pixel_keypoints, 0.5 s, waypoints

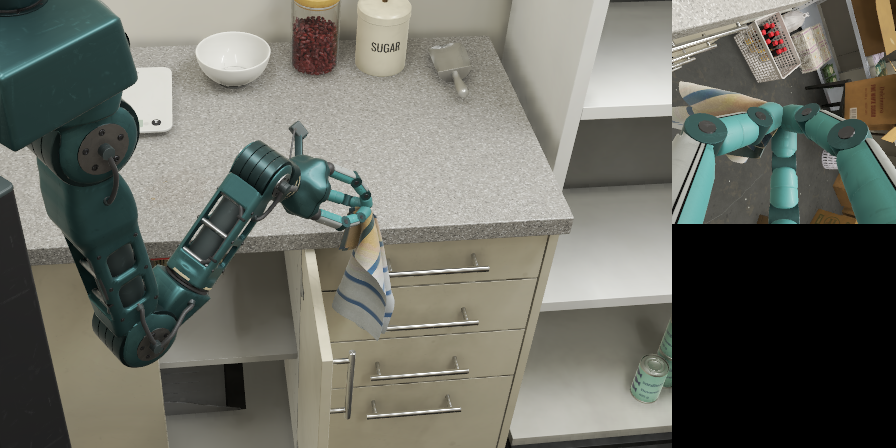R 39 -30 1517, 77 23 59, 56 17 -81, 0, tips 0 -8 152, 3 2 153, -8 5 152. Camera 2040, 4 -75 -66

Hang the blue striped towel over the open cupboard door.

R458467515506490527530502503t500532477i465480462m537479464
